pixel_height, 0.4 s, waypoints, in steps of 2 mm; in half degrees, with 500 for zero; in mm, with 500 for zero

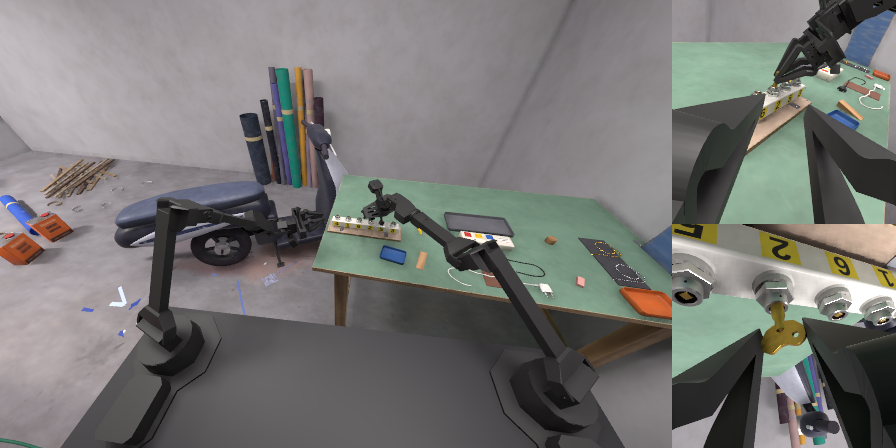R 155 617 752, -23 80 56, -92 1 -40, 26. L -58 567 674, 94 5 34, 34 0 -94, 26. Camera 1514, 0 66 75, 100 0 0

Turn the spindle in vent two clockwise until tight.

R371214448507532503496 L320217473500501500500
